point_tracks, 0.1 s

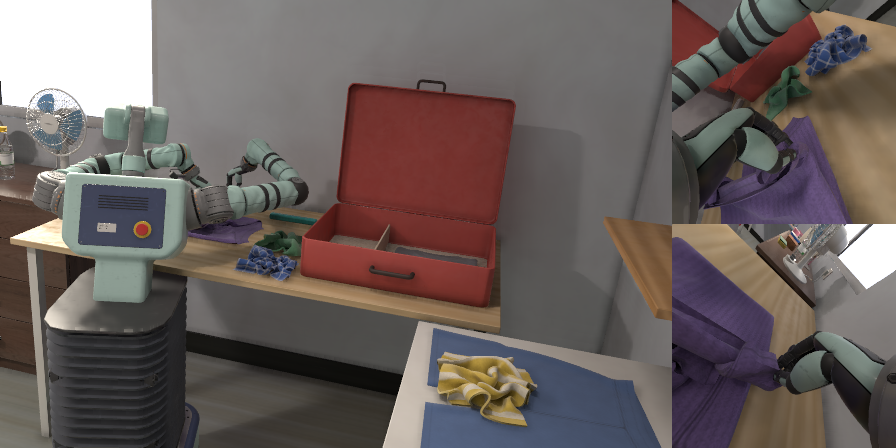R -382 -120 2327, -8 95 31, -85 -22 47, 0, tips 12 38 102, 19 47 105, 4 46 105. L -443 -51 2099, -9 95 31, -99 -7 -8, 1, tips 13 -35 102, 16 -48 105, 3 -48 104. Base. Camera 748, 8 -95 -31
0: (234.4, 160.0, 2.290)
1: (235.6, 191.7, 2.322)
2: (231.5, 190.6, 2.332)
3: (0.012, 0.038, 0.102)
4: (0.019, 0.047, 0.105)
5: (0.004, 0.046, 0.105)
10: (205.5, 173.6, 2.062)
11: (201.5, 207.7, 2.098)
12: (207.7, 208.1, 2.100)
13: (0.013, -0.035, 0.102)
14: (0.016, -0.048, 0.105)
15: (0.003, -0.048, 0.104)
base: (0.000, 0.000, 0.000)

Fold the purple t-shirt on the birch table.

0: (237.9, 163.8, 2.291)
1: (239.0, 195.5, 2.323)
2: (234.9, 194.4, 2.333)
3: (0.016, 0.059, 0.091)
4: (0.017, 0.030, 0.096)
5: (0.004, 0.038, 0.100)
10: (209.3, 178.1, 2.063)
11: (205.5, 212.1, 2.099)
12: (211.4, 212.5, 2.101)
13: (0.016, -0.057, 0.091)
14: (0.017, -0.031, 0.097)
15: (0.004, -0.041, 0.101)
